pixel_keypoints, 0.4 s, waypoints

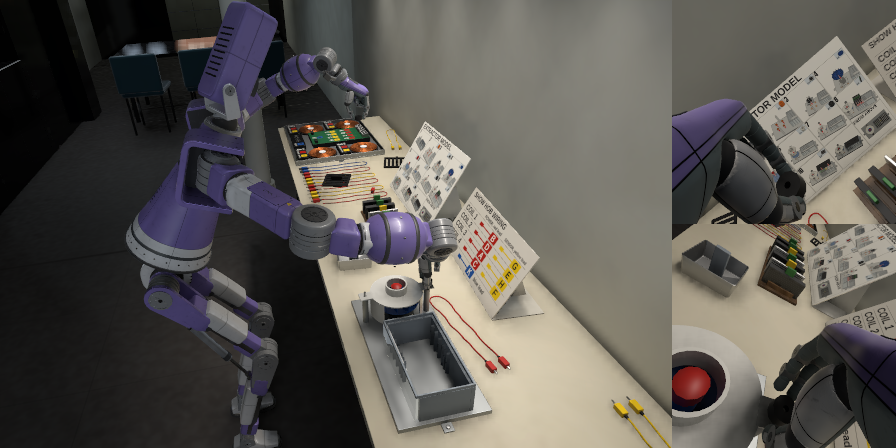R 238 148 1267, 6 87 49, 7 -49 87, 33, tips 15 24 124, 23 73 125, 6 71 125, -10 40 65. L 81 -384 1708, 7 87 49, -100 8 0, 12, tips 17 -27 124, 16 -63 126, 7 -45 63, -10 -43 56. Base. Camera 883, -6 -87 -49

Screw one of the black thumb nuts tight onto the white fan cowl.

R590524500589590503588574497t500502500i500496500m500495500r500500502 L520287500519338500524337500t502483495i502516495m500500500r500500500 B500500500
